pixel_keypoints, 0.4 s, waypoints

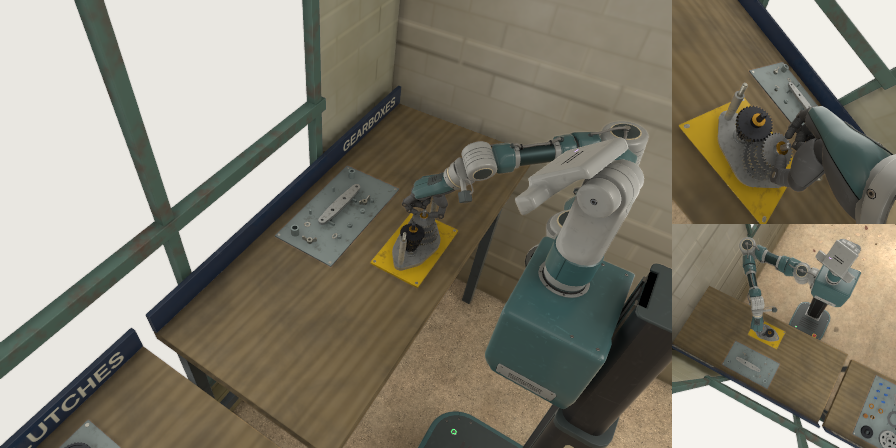R 228 -21 1375, 0 68 73, -97 -18 17, 16, tips 17 25 106, 17 69 108, 6 43 74, -10 40 64, -22 40 57. Base. Camera 1091, 0 -68 -73

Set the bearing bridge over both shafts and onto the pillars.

R592429492595483492577478493t498492501i499508500m500500501r500500501l500500502 B500500500
